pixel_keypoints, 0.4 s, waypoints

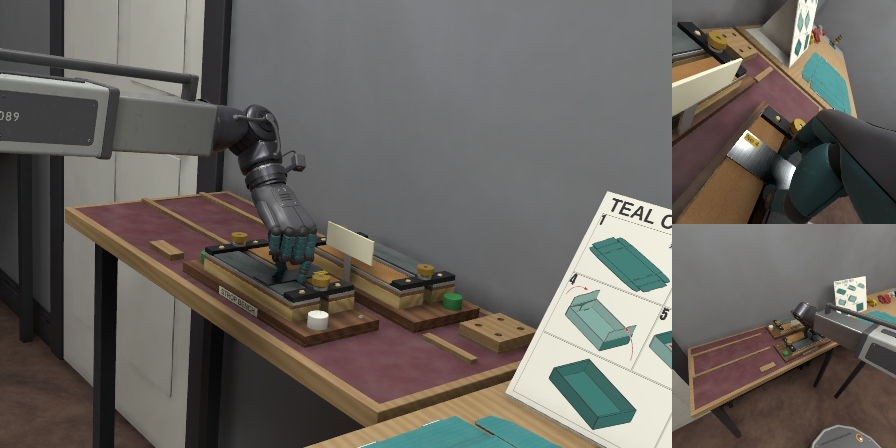R -68 74 1392, -7 96 27, 62 26 -74, 15, tips 15 22 122, 16 71 123, 7 32 70, -8 28 65, -16 31 57. Base. Camera 527, 9 -96 -28

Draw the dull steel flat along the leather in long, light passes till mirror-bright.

R462459497454569493461575501t501515496i502484497m500500500r500500499l501500501 B500500500
